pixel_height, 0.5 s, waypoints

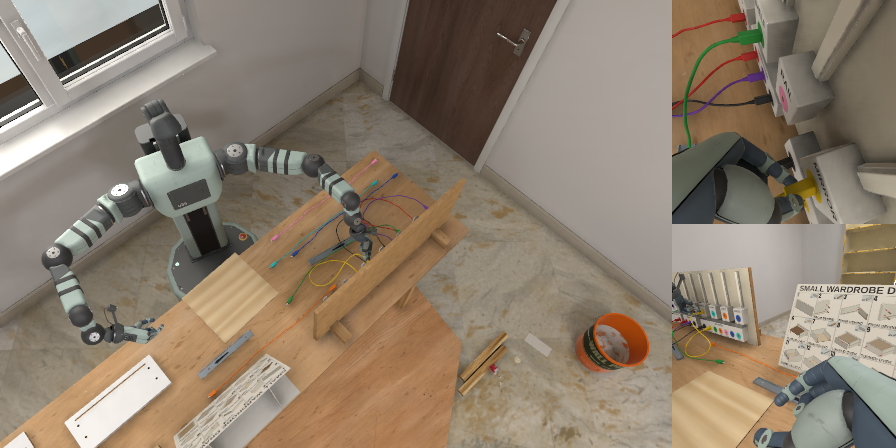R -543 1689 516, 44 62 65, 84 -1 -55, 15, tips 12 21 104, 13 59 105, 5 37 62, -8 34 55. L 203 1750 804, 7 59 -80, -46 -70 -55, 0, tips 9 -32 103, 13 -50 106, 6 -38 53, -8 -37 47. Base. Camera 1892, 4 88 48, 100 -5 0

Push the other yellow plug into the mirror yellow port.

R156323201500500500500t500500500i500500500m500499500r500500500 L367257144498501499501t500501500i500499500m500501500r500500500 B500500499
